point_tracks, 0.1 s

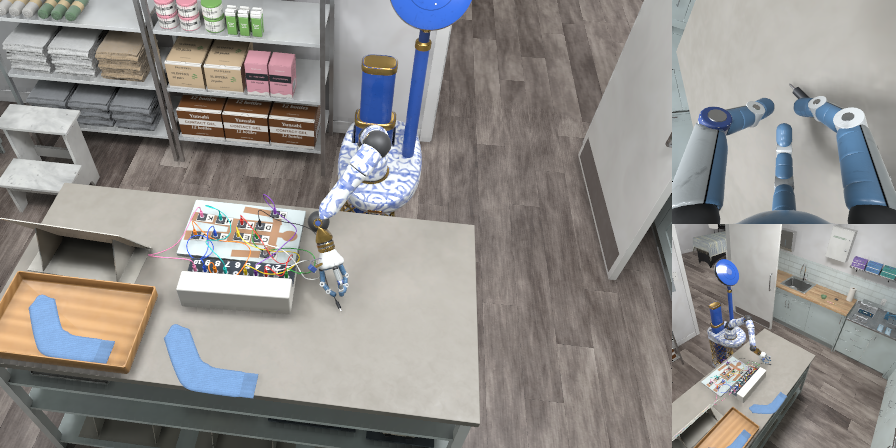R 11 231 2084, 28 95 13, -29 -4 96, 24, tips 0 -20 147, 17 10 147, -17 10 147. Base. Camera 1796, 1 -65 -76
0: (328.5, 257.4, 2.069)
1: (340.1, 291.4, 2.063)
2: (336.4, 289.5, 2.105)
3: (0.000, -0.020, 0.147)
4: (0.017, 0.010, 0.147)
5: (-0.017, 0.010, 0.147)
base: (0.000, 0.000, 0.000)

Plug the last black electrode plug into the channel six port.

0: (327.2, 264.0, 2.076)
1: (338.5, 298.0, 2.069)
2: (334.9, 296.0, 2.111)
4: (0.018, 0.010, 0.147)
